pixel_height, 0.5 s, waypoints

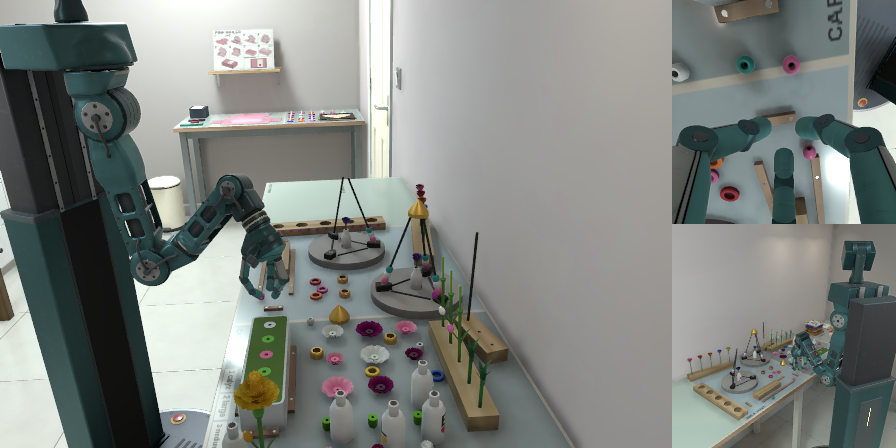R -173 563 1039, 0 100 3, -80 -2 59, 25, tips 0 -22 152, 18 10 152, -18 10 153. Base. Camera 620, -1 36 93, 100 3 0

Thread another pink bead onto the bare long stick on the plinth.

R262304053497494500503t500499500i501501500m499501500 B500500500
